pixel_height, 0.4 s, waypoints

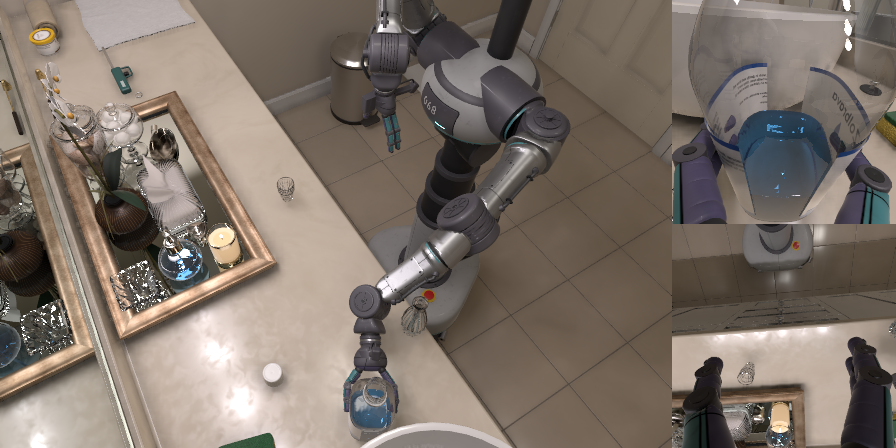R 86 667 661, 0 100 0, 50 0 -86, 83, tips 0 -50 96, 8 49 97, -8 49 97. L 60 843 194, -2 28 -96, -100 0 2, 66, tips 0 39 97, 8 -39 97, -8 -38 97. Camera 918, 0 83 55, 100 0 0

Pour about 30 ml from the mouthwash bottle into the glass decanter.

L367383100506500505482t500478499i500519500m500519500
